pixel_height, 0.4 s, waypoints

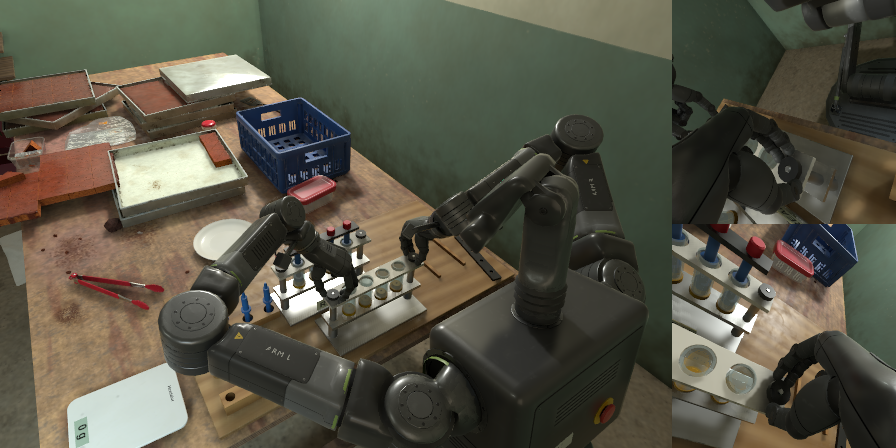R 195 718 782, 0 100 0, -41 0 91, 25, tips 15 26 124, 24 66 125, 6 66 125, -10 40 66, -22 39 59. L -2 718 658, 0 100 0, -99 0 11, 27, tips 15 -26 125, 24 -68 125, 6 -67 125, -10 -40 66, -21 -39 60. Base. Camera 886, 0 62 78, 100 -1 0

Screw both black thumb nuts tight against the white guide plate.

R412255167500503500478t505542481i497479492m499480491r500500497l501500497 L332292168500503500477t505459481i498520493m499518491r500500495l500500497 B500500500
